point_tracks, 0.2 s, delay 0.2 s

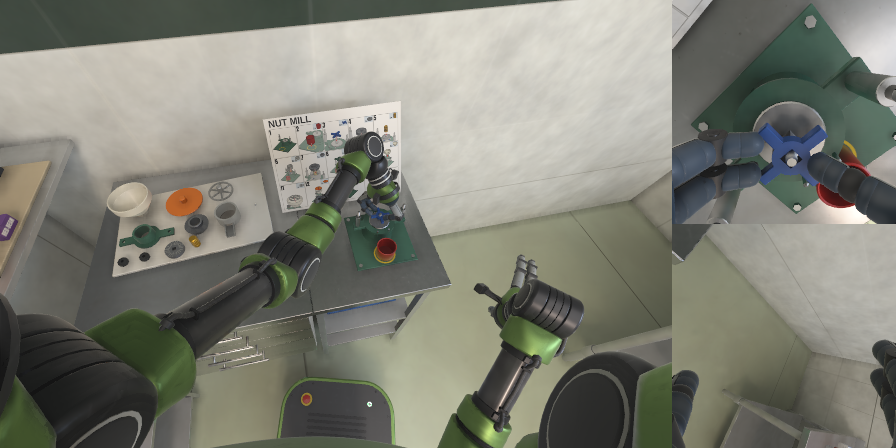R 414 151 703, 42 -21 88, 33 -87 -37, 126, tips 0 -75 146, 12 74 147, -12 74 147. L 127 -24 881, 1 55 83, 81 49 -33, 29, tips 0 24 129, 12 -22 130, -12 -22 130. Base. Camera 813, 0 -55 -84
0: (513.5, 309.9, 0.597)
1: (491.6, 309.3, 0.730)
2: (525.4, 261.2, 0.676)
3: (0.000, -0.075, 0.146)
4: (0.012, 0.074, 0.147)
5: (-0.012, 0.074, 0.147)
10: (382.3, 189.0, 0.782)
11: (384.3, 218.9, 0.873)
12: (370.4, 211.1, 0.890)
13: (0.000, 0.024, 0.129)
14: (0.012, -0.022, 0.130)
15: (-0.012, -0.022, 0.130)
base: (0.000, 0.000, 0.000)

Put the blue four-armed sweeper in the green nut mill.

0: (513.6, 309.9, 0.597)
1: (491.6, 309.3, 0.730)
2: (525.4, 261.2, 0.676)
10: (381.5, 192.8, 0.795)
11: (381.5, 220.6, 0.890)
12: (371.9, 215.2, 0.901)
13: (0.000, 0.022, 0.128)
14: (0.012, -0.019, 0.130)
15: (-0.012, -0.020, 0.130)
